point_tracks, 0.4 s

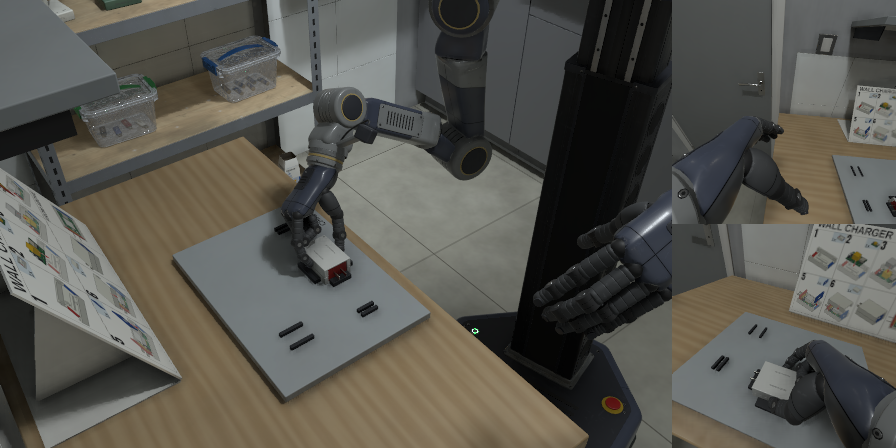R -20 46 1112, 28 92 26, -81 37 -45, 27, tips 17 19 124, 16 77 125, 6 45 63, -10 43 56, -22 41 51. L 234 46 691, -55 39 74, 56 -48 67, 96, tips 15 12 123, 21 -106 124, 4 -106 125, -13 -107 122, -28 -104 102. Base. Camera 1605, -3 -77 -64
0: (300.6, 181.5, 1.081)
1: (334.4, 245.8, 1.122)
2: (310.7, 257.1, 1.101)
3: (0.017, 0.019, 0.124)
4: (0.016, 0.077, 0.125)
5: (0.006, 0.045, 0.063)
6: (-0.010, 0.043, 0.056)
7: (-0.022, 0.041, 0.051)
10: (678.6, 222.3, 0.602)
11: (586.9, 239.7, 0.730)
12: (548.0, 300.9, 0.652)
13: (0.015, 0.012, 0.123)
14: (0.021, -0.106, 0.124)
15: (0.004, -0.106, 0.125)
16: (-0.013, -0.107, 0.122)
17: (-0.028, -0.104, 0.102)
base: (0.000, 0.000, 0.000)

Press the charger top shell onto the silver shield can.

0: (300.7, 187.4, 1.085)
1: (331.2, 252.6, 1.124)
2: (314.9, 260.6, 1.110)
3: (0.017, 0.032, 0.121)
4: (0.017, 0.064, 0.122)
6: (-0.011, 0.042, 0.056)
7: (-0.022, 0.041, 0.050)
10: (677.2, 223.1, 0.602)
11: (585.7, 240.3, 0.730)
12: (546.6, 301.7, 0.652)
